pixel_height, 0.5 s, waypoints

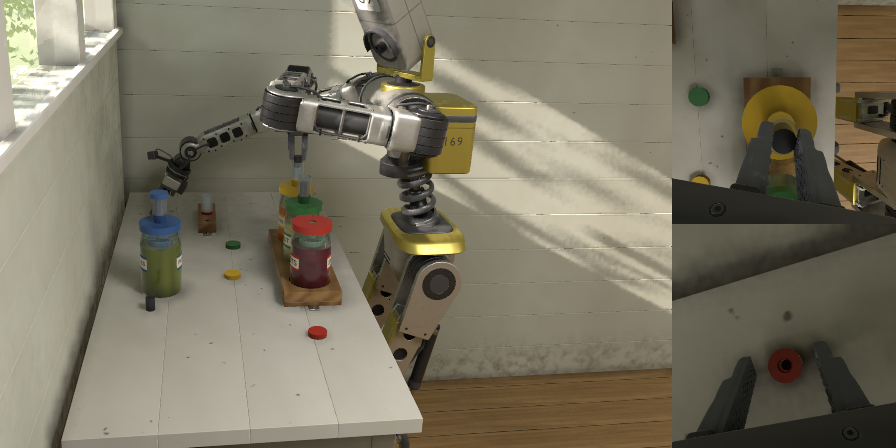R -493 727 2039, -49 87 -6, -12 0 99, 50. L -72 486 1823, 1 96 26, 100 0 -6, 19. Base. Camera 750, 2 34 94, 100 -5 0

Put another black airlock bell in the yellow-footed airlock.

R155207022500500500460 L297155260500500500512 B500500500
